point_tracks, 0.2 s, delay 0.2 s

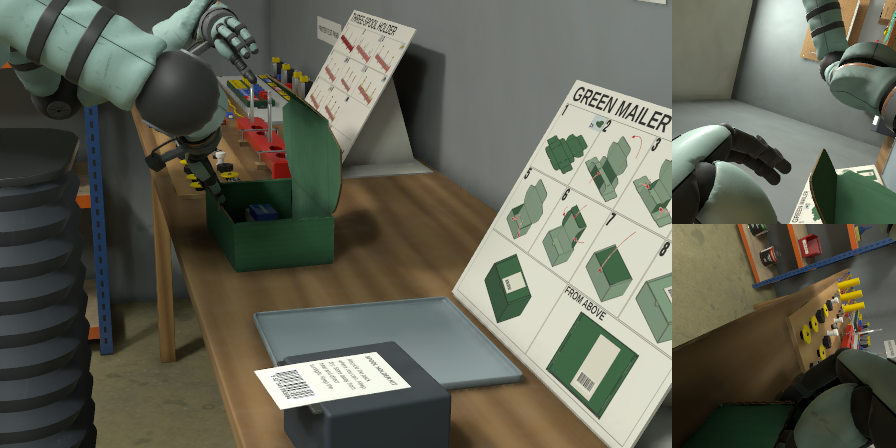R -178 -41 1523, 39 82 41, -34 -29 90, 5, tips 12 29 104, 18 47 105, 4 47 105. L -131 -241 1520, 56 75 -35, 0 42 91, 59, tips 13 -3 105, 18 -75 106, 4 -75 106. Base. Camera 446, 0 -96 -29
0: (181.6, 127.6, 1.474)
1: (219.6, 198.2, 1.512)
2: (215.6, 193.8, 1.534)
3: (0.012, 0.029, 0.104)
4: (0.018, 0.047, 0.105)
5: (0.004, 0.047, 0.105)
10: (207.3, 9.3, 1.562)
11: (250.3, 77.5, 1.556)
12: (246.0, 48.1, 1.484)
13: (0.013, -0.003, 0.105)
14: (0.018, -0.075, 0.106)
15: (0.004, -0.075, 0.106)
base: (0.000, 0.000, 0.000)

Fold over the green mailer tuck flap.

0: (189.0, 102.0, 1.468)
1: (226.7, 174.8, 1.500)
2: (222.4, 169.5, 1.530)
3: (0.012, 0.025, 0.104)
4: (0.017, 0.051, 0.105)
5: (0.005, 0.051, 0.105)
10: (208.8, 13.5, 1.601)
11: (255.6, 74.7, 1.593)
12: (238.9, 62.5, 1.533)
13: (0.013, -0.009, 0.104)
14: (0.018, -0.068, 0.106)
15: (0.004, -0.066, 0.106)
